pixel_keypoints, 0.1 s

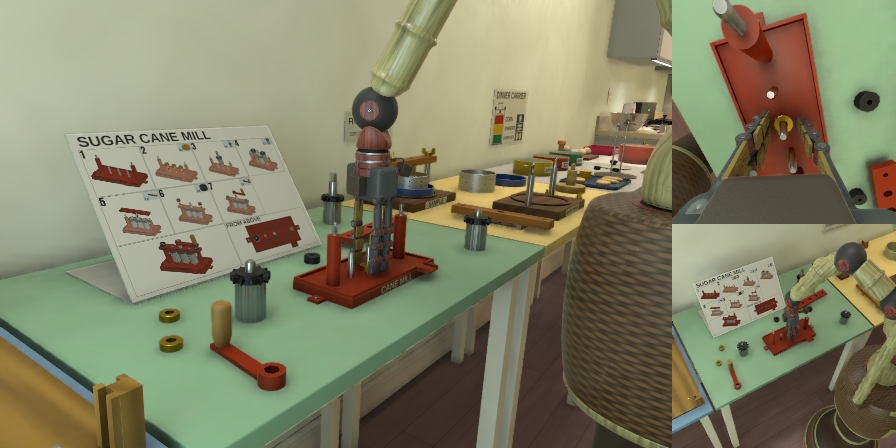R 61 65 1022, -3 97 25, -63 -21 75, 45. Base. Camera 355, 3 -97 -25

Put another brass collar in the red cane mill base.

R534457499543556497519542501 B500500500
